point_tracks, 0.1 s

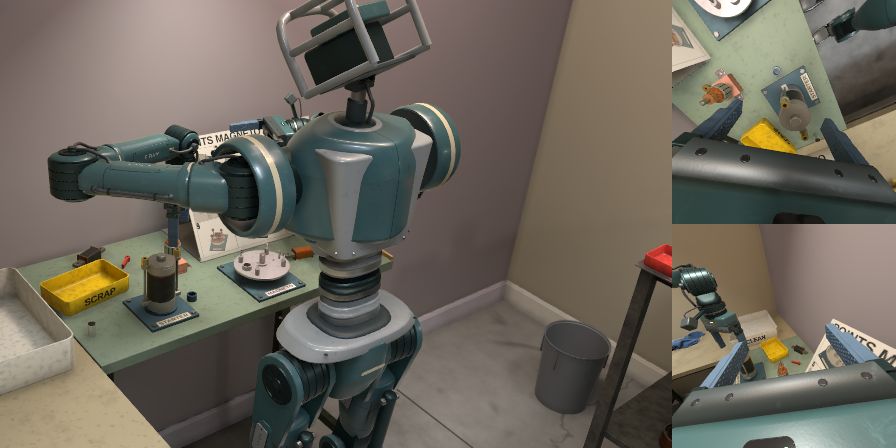R -231 -211 1985, -91 16 -37, -40 -51 76, 110. L -349 10 1799, -11 88 46, -3 46 -89, 110. Base. Camera 1891, 11 -88 -46
0: (286.7, 131.2, 2.030)
1: (249.3, 148.6, 1.936)
2: (232.9, 126.0, 2.035)
10: (179.0, 178.7, 1.744)
11: (171.8, 241.6, 1.742)
12: (183.8, 214.5, 1.857)
base: (0.000, 0.000, 0.000)

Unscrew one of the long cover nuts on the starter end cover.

0: (286.7, 131.3, 2.030)
1: (249.4, 148.7, 1.936)
2: (232.9, 126.0, 2.035)
10: (179.0, 179.6, 1.745)
11: (174.2, 238.1, 1.760)
12: (181.6, 219.2, 1.840)
